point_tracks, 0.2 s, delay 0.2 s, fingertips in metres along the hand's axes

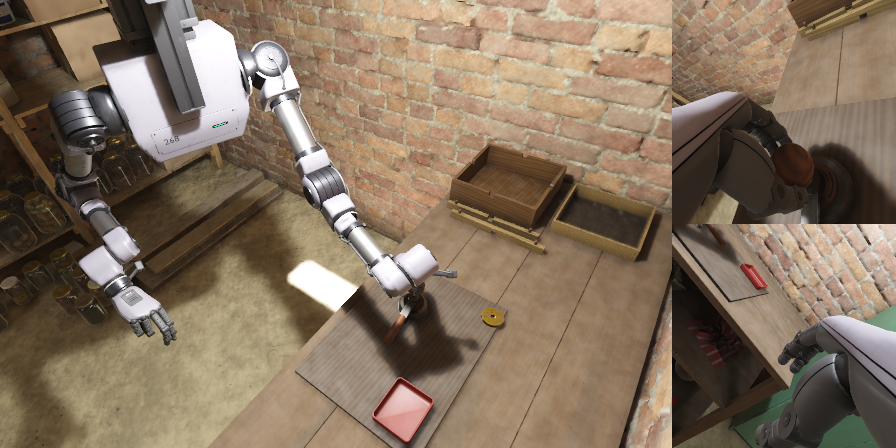R -441 276 1009, 20 91 37, 83 4 -56, 68, tips 15 5 125, 24 89 126, 5 88 125, -11 40 66, -27 37 60. L 216 164 1103, 7 74 67, -4 67 -74, 43, tips 16 -18 125, 23 -76 126, 5 -75 125, -12 -43 56, -28 -40 51. Base. Camera 982, -8 -74 -66
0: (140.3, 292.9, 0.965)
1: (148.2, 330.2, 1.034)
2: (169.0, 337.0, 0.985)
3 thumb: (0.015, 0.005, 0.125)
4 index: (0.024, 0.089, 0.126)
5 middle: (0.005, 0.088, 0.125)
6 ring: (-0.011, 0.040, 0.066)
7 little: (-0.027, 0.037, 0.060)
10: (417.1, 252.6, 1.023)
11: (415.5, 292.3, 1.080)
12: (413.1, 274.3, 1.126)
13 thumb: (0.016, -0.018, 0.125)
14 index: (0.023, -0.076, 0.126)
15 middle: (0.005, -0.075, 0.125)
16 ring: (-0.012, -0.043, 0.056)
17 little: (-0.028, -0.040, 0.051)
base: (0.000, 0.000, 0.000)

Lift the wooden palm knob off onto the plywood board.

0: (140.3, 292.9, 0.965)
1: (148.3, 330.2, 1.034)
2: (169.0, 337.0, 0.985)
7 little: (-0.027, 0.038, 0.060)
10: (417.2, 251.4, 1.021)
11: (415.5, 289.1, 1.083)
12: (413.9, 275.6, 1.118)
13 thumb: (0.019, -0.042, 0.120)
14 index: (0.022, -0.064, 0.124)
15 middle: (0.005, -0.065, 0.122)
17 little: (-0.027, -0.039, 0.051)
